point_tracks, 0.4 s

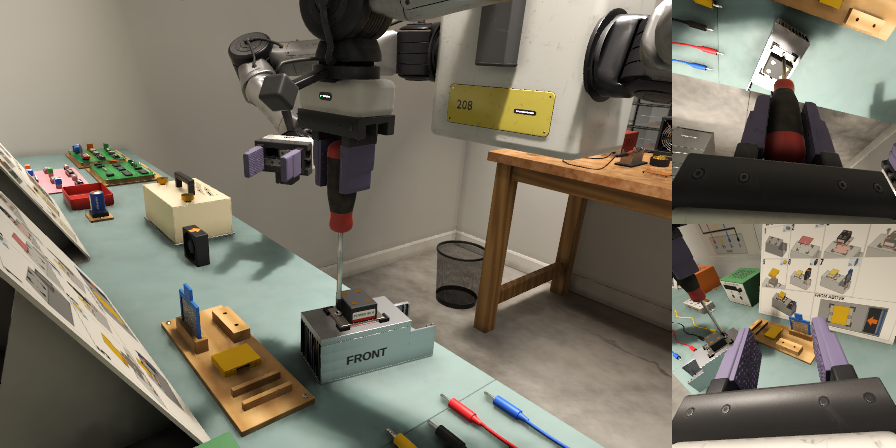R -106 -91 747, -31 36 -88, -95 -12 28, 52. L 7 -52 524, -3 94 34, -67 -27 69, 29. Camera 368, 3 -94 -34
0: (296.1, 147.9, 0.852)
1: (288.3, 167.0, 0.737)
2: (246.3, 162.8, 0.757)
10: (345.5, 60.1, 0.484)
11: (327.0, 171.4, 0.541)
12: (357.3, 180.3, 0.507)

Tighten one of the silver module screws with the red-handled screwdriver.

0: (296.1, 147.8, 0.853)
1: (288.3, 167.0, 0.737)
2: (246.3, 162.8, 0.757)
10: (345.7, 59.4, 0.483)
11: (332.5, 174.9, 0.524)
12: (350.9, 175.4, 0.524)
